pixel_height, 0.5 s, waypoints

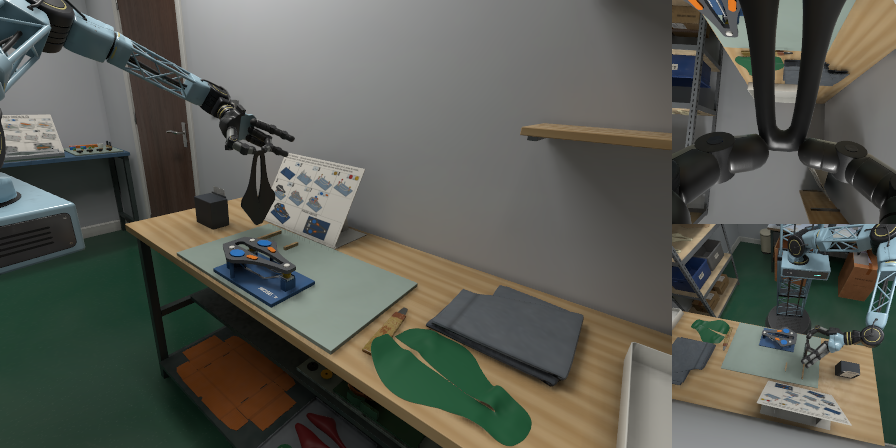R -227 180 1075, 65 50 -57, 66 0 75, 21, tips 0 -24 158, 30 120 161, 0 21 161, -30 122 159. Base. Camera 514, 1 36 93, 100 -4 0

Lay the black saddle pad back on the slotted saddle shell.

R230153325500501500485t500503499i500503497m500497499r500500500 B500500500
